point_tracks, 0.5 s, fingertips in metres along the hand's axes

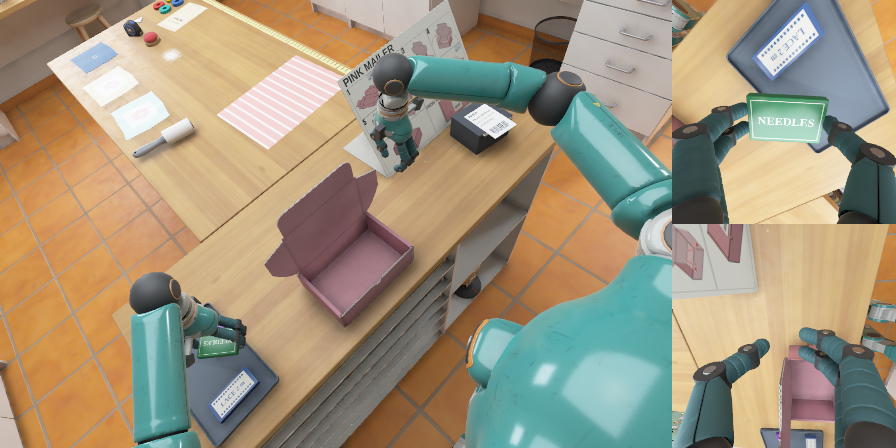R 131 -153 891, 13 48 87, 68 59 -43, 32, tips 0 -25 145, 12 25 147, -12 24 147. L -243 241 796, 17 56 81, -98 14 11, 80, tips 0 51 146, 12 -46 147, -12 -46 147. Base. Camera 1697, -18 -54 -82
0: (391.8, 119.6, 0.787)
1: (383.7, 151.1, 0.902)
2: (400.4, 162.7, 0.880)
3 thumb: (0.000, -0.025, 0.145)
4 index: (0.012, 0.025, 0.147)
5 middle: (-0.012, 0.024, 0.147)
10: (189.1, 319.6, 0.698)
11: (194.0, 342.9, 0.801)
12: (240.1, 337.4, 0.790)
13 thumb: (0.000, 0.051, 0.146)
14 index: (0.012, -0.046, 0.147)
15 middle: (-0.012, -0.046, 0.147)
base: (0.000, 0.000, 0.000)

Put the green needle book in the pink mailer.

0: (391.8, 119.7, 0.787)
1: (383.6, 151.1, 0.902)
2: (400.4, 162.8, 0.880)
10: (247.3, 293.7, 0.695)
11: (249.6, 326.3, 0.790)
12: (287.5, 307.7, 0.797)
13 thumb: (0.000, 0.035, 0.145)
14 index: (0.012, -0.033, 0.146)
15 middle: (-0.012, -0.034, 0.146)
